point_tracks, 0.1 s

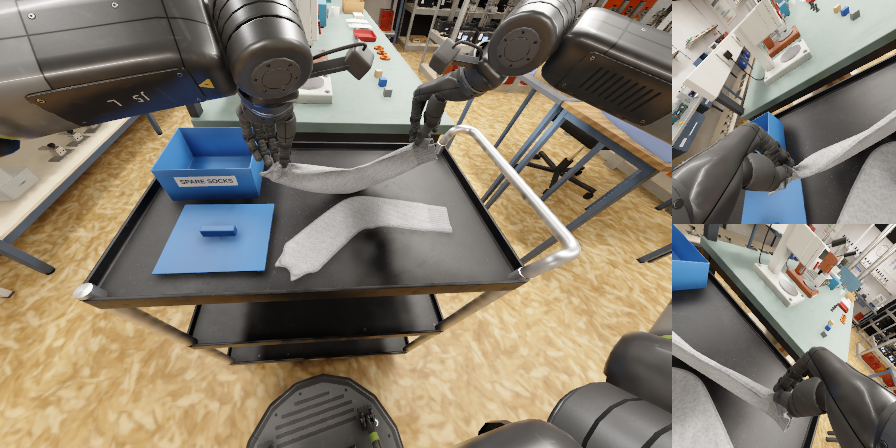R 173 -185 476, -6 62 78, -35 -75 57, 0, tips 16 40 125, 21 50 126, 6 51 126, -12 47 122, -28 49 109. L -94 -117 402, -5 62 78, 35 74 -57, 0, tips 14 -43 124, 21 -52 126, 4 -53 126, -13 -47 122, -27 -49 109. Base. Head -16 40. Camera 1229, 5 -63 -78
0: (440.2, 71.4, 0.382)
1: (418.9, 138.7, 0.471)
2: (413.7, 133.8, 0.482)
3: (0.016, 0.040, 0.125)
4: (0.021, 0.050, 0.126)
5: (0.006, 0.051, 0.126)
6: (-0.012, 0.047, 0.122)
7: (-0.028, 0.049, 0.109)
10: (271.8, 84.2, 0.309)
11: (284.1, 161.4, 0.397)
12: (281.7, 154.9, 0.408)
13: (0.014, -0.043, 0.124)
14: (0.021, -0.052, 0.126)
15: (0.004, -0.053, 0.126)
16: (-0.013, -0.047, 0.122)
17: (-0.027, -0.049, 0.109)
base: (0.000, 0.000, 0.000)
head: (-0.273, 0.697)

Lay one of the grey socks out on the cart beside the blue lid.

0: (446.7, 85.1, 0.378)
1: (424.0, 150.6, 0.466)
2: (418.7, 145.3, 0.478)
3: (0.021, 0.084, 0.097)
4: (0.018, 0.024, 0.112)
5: (0.005, 0.038, 0.118)
6: (-0.012, 0.046, 0.122)
7: (-0.028, 0.050, 0.109)
10: (277.4, 101.4, 0.303)
11: (288.6, 175.9, 0.391)
12: (286.0, 169.0, 0.402)
13: (0.021, -0.084, 0.098)
14: (0.019, -0.025, 0.112)
15: (0.005, -0.037, 0.118)
16: (-0.013, -0.048, 0.122)
